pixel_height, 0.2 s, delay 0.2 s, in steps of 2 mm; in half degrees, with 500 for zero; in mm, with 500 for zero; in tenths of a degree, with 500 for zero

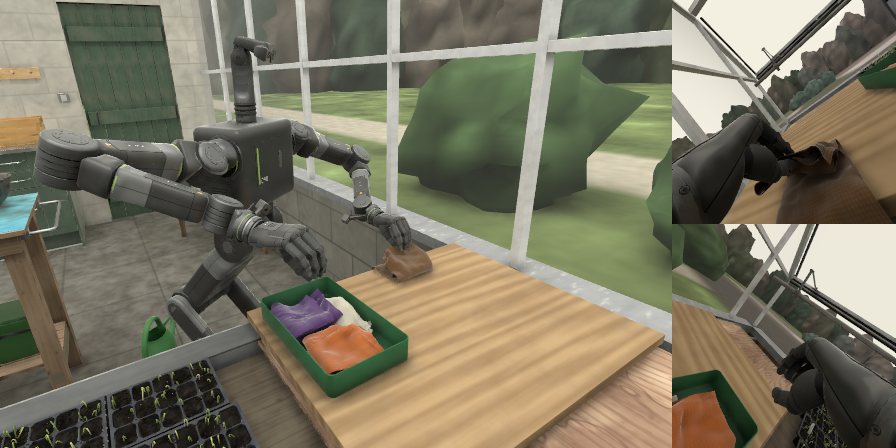R -59 368 701, 52 82 -24, 75 -57 -34, 20, tips 15 30 124, 21 64 125, 4 65 125, -12 65 122, -27 67 109. L 184 533 1159, 38 73 -57, -41 68 60, 0, tips 15 -36 125, 22 -51 126, 4 -50 126, -12 -47 122, -28 -50 109. Base. Camera 1379, -1 36 93, 100 4 0

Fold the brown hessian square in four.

R313271505500500500501t500500500i500501500m500501500r500500500l500499499 L398246421498500498500t501481493i498511495m500505497r500500500l500500500 B500500500
